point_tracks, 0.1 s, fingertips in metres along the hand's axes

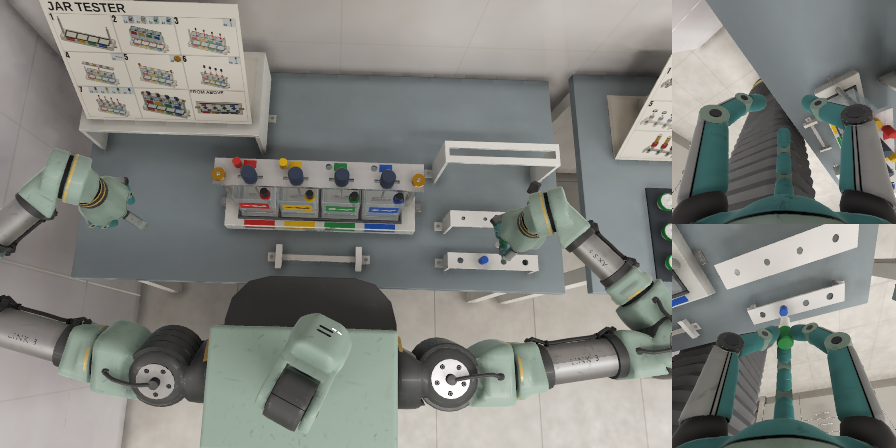R 379 36 1093, 0 24 97, 67 72 -18, 14, tips 0 -14 146, 14 8 146, -13 8 146. L -433 -19 1014, 0 24 97, 4 -97 24, 47, tips 0 31 147, 27 -16 147, -27 -16 147. Base. Camera 1283, 0 -24 -97
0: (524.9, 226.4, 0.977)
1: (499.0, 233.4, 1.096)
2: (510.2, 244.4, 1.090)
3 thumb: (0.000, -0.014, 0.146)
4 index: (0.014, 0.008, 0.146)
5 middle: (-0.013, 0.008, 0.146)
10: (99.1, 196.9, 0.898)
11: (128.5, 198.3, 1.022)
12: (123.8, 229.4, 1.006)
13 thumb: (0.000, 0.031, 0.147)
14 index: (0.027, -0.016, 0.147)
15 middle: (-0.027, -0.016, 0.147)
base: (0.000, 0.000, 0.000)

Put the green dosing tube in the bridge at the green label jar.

0: (491.3, 215.3, 0.958)
1: (470.7, 226.0, 1.076)
2: (477.4, 232.7, 1.072)
3 thumb: (0.000, -0.002, 0.140)
4 index: (-0.001, 0.000, 0.137)
5 middle: (0.003, -0.001, 0.137)
10: (98.9, 197.1, 0.898)
11: (128.5, 198.3, 1.022)
12: (123.8, 229.6, 1.006)
